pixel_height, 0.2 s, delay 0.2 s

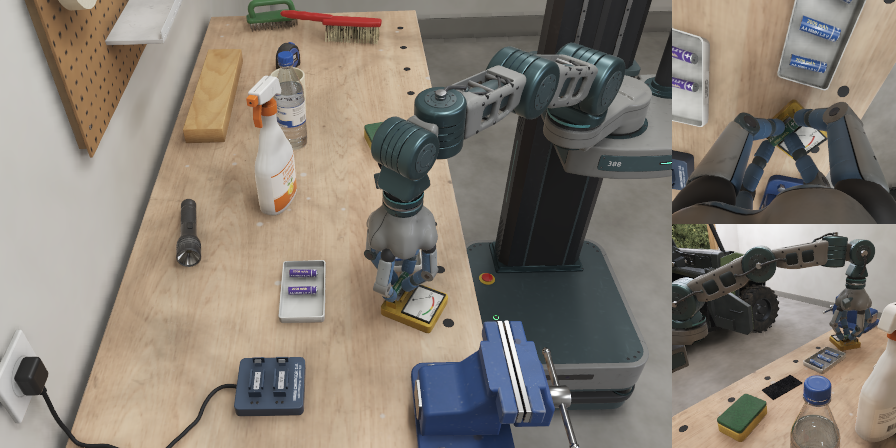R 77 773 718, 0 100 0, 87 0 -49, 7, tips 0 -12 157, 31 0 157, 0 14 157, -33 0 157. Camera 826, -2 67 74, 100 3 0

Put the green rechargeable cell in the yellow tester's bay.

R398279052500500500493t500511494i482500493m500482490r518500493
